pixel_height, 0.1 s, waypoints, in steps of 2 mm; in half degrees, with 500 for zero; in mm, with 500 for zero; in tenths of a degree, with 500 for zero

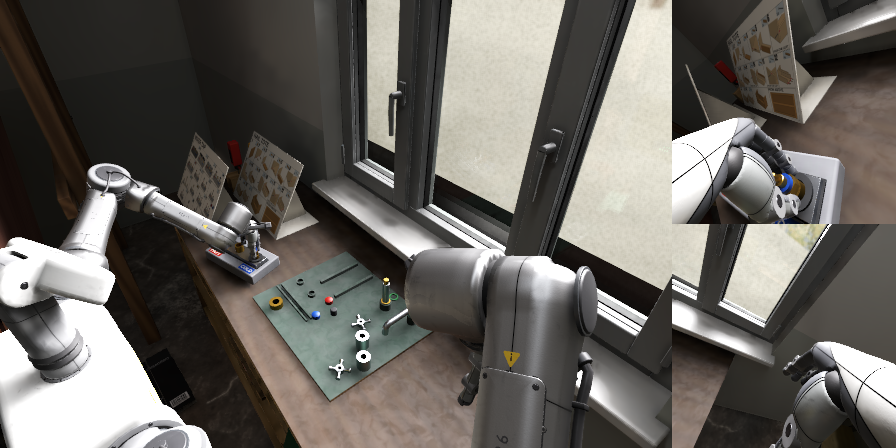R 193 466 308, 0 100 1, 96 0 27, 104, tips 9 -10 133, 25 112 135, 7 113 135, -11 113 131. L -317 823 1047, -1 100 0, 14 0 -99, 21, tips 15 -28 135, 26 -64 136, 7 -67 136, -11 -43 71. Base. Camera 1690, -3 57 82, 100 5 0

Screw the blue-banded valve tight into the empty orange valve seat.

R506377612500499500500 L253249434500572500482t501486497i499505498m500506498r500499497 B500500500
